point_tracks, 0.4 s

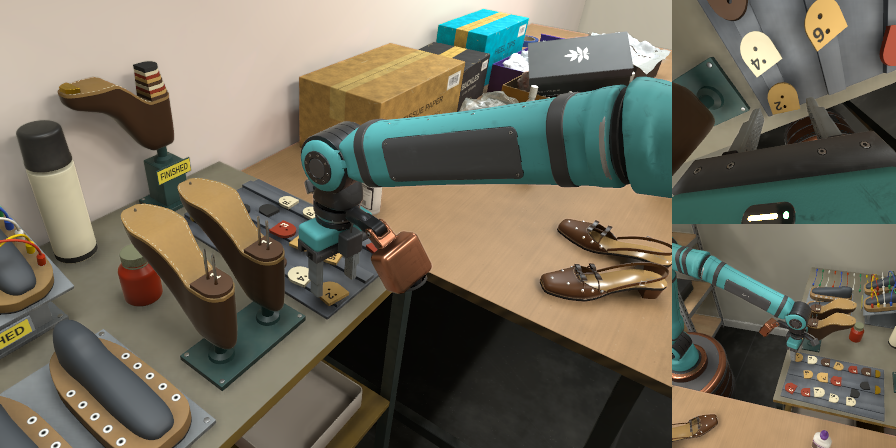R -3 90 869, -3 82 57, 77 -34 54, 61. Base. Camera 622, 3 -82 -57
0: (335.2, 217.4, 0.801)
1: (313.4, 288.3, 0.847)
2: (351.4, 268.6, 0.891)
base: (0.000, 0.000, 0.000)

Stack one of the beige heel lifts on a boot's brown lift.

0: (334.9, 229.8, 0.813)
1: (313.4, 299.1, 0.860)
2: (350.9, 279.1, 0.903)
